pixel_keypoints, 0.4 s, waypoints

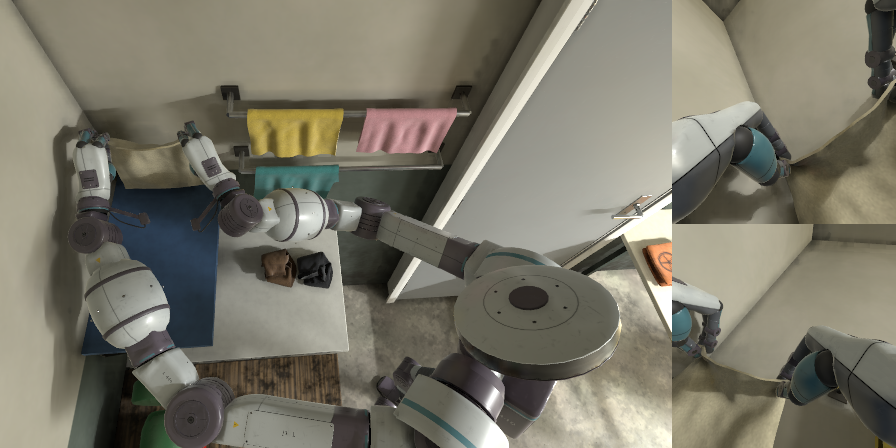R -374 -214 1000, -54 -55 63, -10 -71 -70, 0, tips 20 47 154, 27 65 155, 6 62 153. L -566 -203 979, -25 -65 72, 0 74 67, 0, tips 17 -44 153, 26 -63 155, 5 -61 155. Base. Camera 2227, 8 -48 -87

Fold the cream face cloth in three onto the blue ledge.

R366421502353397508348382503t506530487i502477490m501494497 L260432503271399505268388506t508472489i502519492m502510495 B500500500
